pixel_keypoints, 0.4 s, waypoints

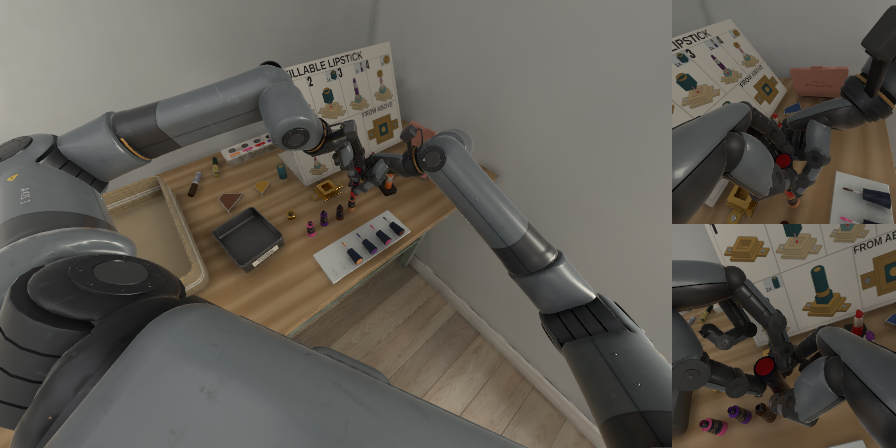R 52 -95 567, -70 63 33, -19 -62 76, 5, tips 17 31 123, 25 60 124, 6 45 63, -14 43 57. L 50 -122 524, 41 62 67, -27 79 -56, 14, tips 16 -33 123, 25 -62 124, 6 -63 124, -13 -40 61. Base. Head 22 54. Camera 493, 0 -59 -81

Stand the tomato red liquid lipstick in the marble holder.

R544377538522444507517440493t503514496i499488495m500500500r500499500 L503340528517422508523415488t503485495i499507498m500510496r500499496 B500500500 E500500
